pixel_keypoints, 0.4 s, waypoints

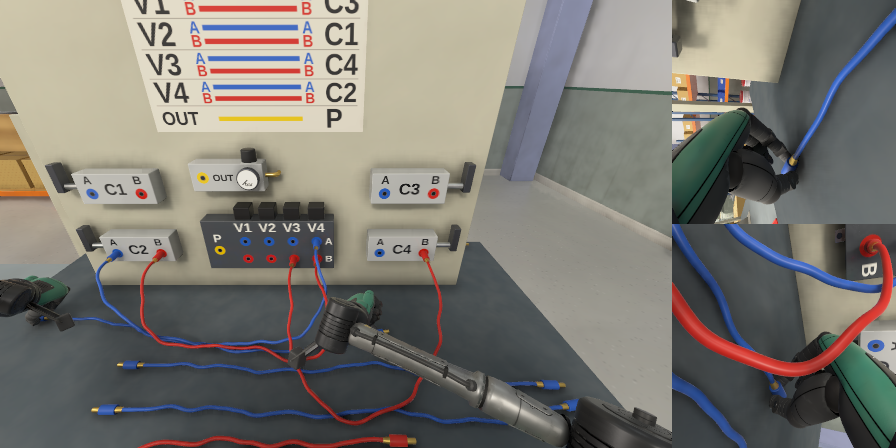R 83 231 610, 60 62 50, -23 -47 85, 3, tips 15 34 125, 16 59 126, 6 44 74, -10 40 65, -21 39 59. L -675 211 651, -61 68 40, -4 48 -87, 4, tips 14 -33 125, 15 -60 127, 7 -44 75, -10 -40 66, -21 -39 59. Base. Head 0 22. Camera 502, 0 -89 -46

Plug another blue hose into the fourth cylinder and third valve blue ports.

R505620503539664507537655498t504528489i506472487m500500495r500500496l501501497 L219591503205641507211633497t504473488i505529487m500500496r500500496l501500497 B500500500
